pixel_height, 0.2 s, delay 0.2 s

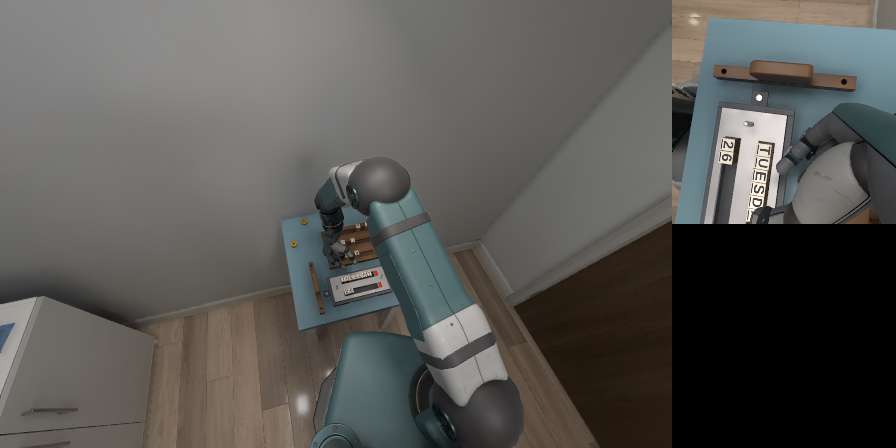R 40 808 384, 68 57 -46, -64 77 2, 22, tips 15 21 125, 15 73 125, 6 43 74. Base. Head 14 56. Camera 899, 0 83 56, 100 0 0

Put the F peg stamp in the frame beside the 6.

R346257092476414531499t500500500i500500500m500500500
